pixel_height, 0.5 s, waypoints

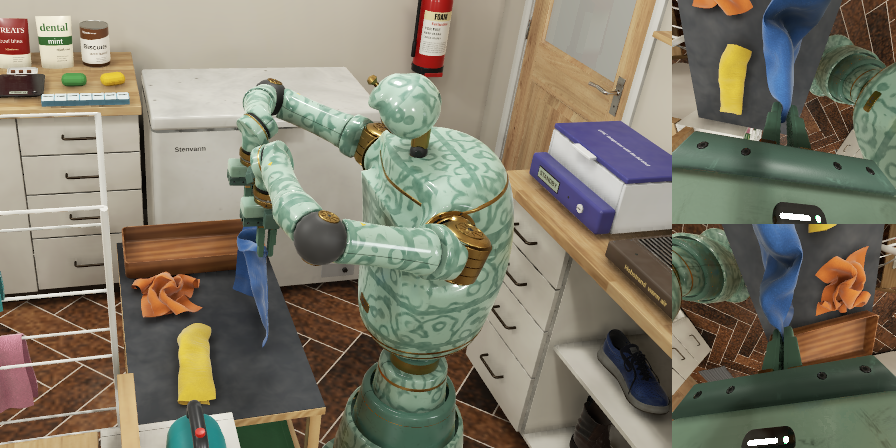R -126 886 1573, -5 100 -1, -97 -5 -26, 3. L -77 890 1406, -3 100 -1, 96 3 28, 10. Base. Camera 1132, 4 50 87, 100 -8 0

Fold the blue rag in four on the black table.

R262217260500497501499 L279261258499500503497 B500500500
